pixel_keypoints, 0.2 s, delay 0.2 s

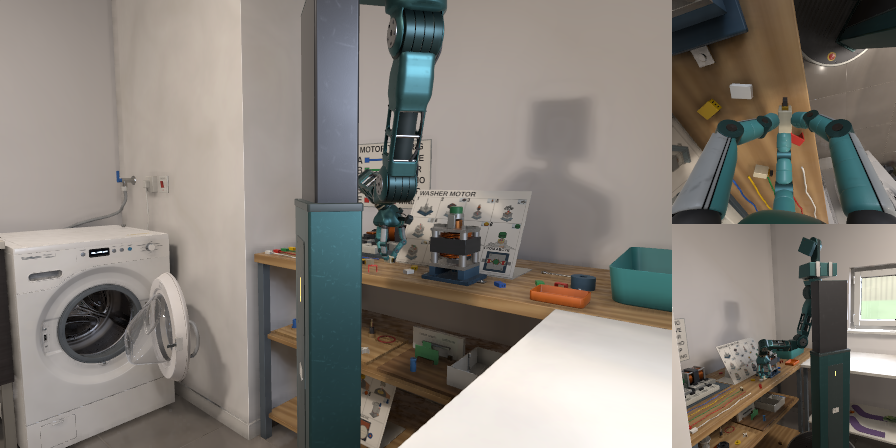R 167 98 1339, 0 100 10, -100 0 -9, 15, tips 0 -15 153, 16 9 152, -13 8 152. Base. Camera 296, 0 -99 -10

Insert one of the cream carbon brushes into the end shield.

R558471504560526503553526504t500505498i493495496m504497498 B500500500
